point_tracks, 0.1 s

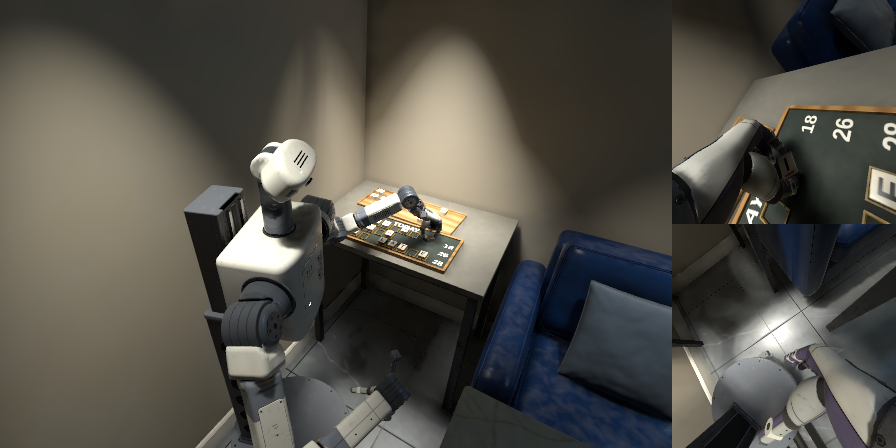R 96 523 1118, -64 30 71, 73 53 43, 96, tips 15 -12 123, 21 106 124, 4 106 125, -13 107 122, -28 104 102. L 388 50 1522, 4 84 55, -96 18 -20, 20, tips 15 -21 124, 15 -70 125, 6 -43 74, -10 -40 66, -21 -39 59. Base. Camera 1672, -2 -84 -54
0: (396.7, 397.3, 1.032)
1: (353.2, 389.3, 1.093)
2: (379.7, 401.8, 1.143)
3: (0.015, -0.012, 0.123)
4: (0.021, 0.106, 0.124)
5: (0.004, 0.106, 0.125)
6: (-0.013, 0.107, 0.122)
7: (-0.028, 0.104, 0.102)
10: (432.0, 210.4, 1.456)
11: (424.5, 236.1, 1.518)
12: (433.5, 234.3, 1.526)
13: (0.015, -0.021, 0.124)
14: (0.015, -0.070, 0.125)
15: (0.006, -0.043, 0.074)
16: (-0.010, -0.040, 0.066)
17: (-0.021, -0.039, 0.059)
base: (0.000, 0.000, 0.000)

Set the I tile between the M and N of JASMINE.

10: (431.9, 210.6, 1.457)
11: (426.2, 236.0, 1.520)
12: (431.6, 234.9, 1.525)
13: (0.016, -0.029, 0.122)
14: (0.016, -0.062, 0.123)
15: (0.006, -0.043, 0.072)
16: (-0.010, -0.040, 0.064)
17: (-0.021, -0.040, 0.057)
